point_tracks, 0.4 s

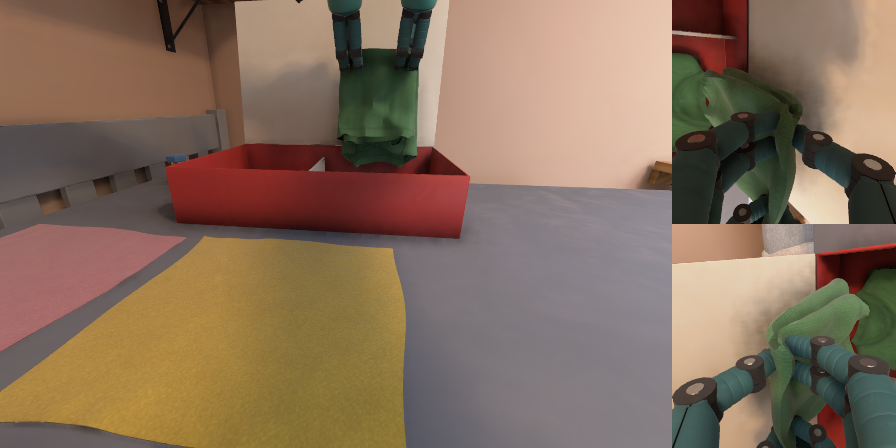R 121 -284 508, 3 48 88, -15 87 -47, 2, tips 0 -11 144, 12 8 144, -12 9 144. L 28 -292 523, 14 47 87, 6 -88 47, 4, tips 0 11 144, 12 -10 144, -12 -10 145. Base. Head 8 22. Camera 966, 0 -93 -37
0: (421.5, -26.8, 0.403)
1: (405.6, 54.2, 0.514)
2: (405.0, 62.1, 0.503)
3: (0.000, -0.011, 0.144)
4: (0.012, 0.008, 0.144)
5: (-0.012, 0.009, 0.144)
10: (343.3, -22.7, 0.419)
11: (351.2, 54.2, 0.529)
12: (350.7, 62.7, 0.517)
13: (0.000, 0.011, 0.144)
14: (0.012, -0.010, 0.144)
15: (-0.012, -0.010, 0.145)
base: (0.000, 0.000, 0.000)
head: (0.138, 0.384)

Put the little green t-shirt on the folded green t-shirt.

0: (418.7, 1.3, 0.415)
1: (403.7, 75.0, 0.525)
2: (403.2, 82.3, 0.516)
3: (0.000, 0.008, 0.134)
4: (0.012, -0.003, 0.139)
5: (-0.012, -0.004, 0.139)
10: (341.9, 5.2, 0.431)
11: (349.9, 75.4, 0.540)
12: (349.5, 82.5, 0.531)
13: (0.000, -0.008, 0.134)
14: (0.012, 0.002, 0.139)
15: (-0.012, 0.003, 0.139)
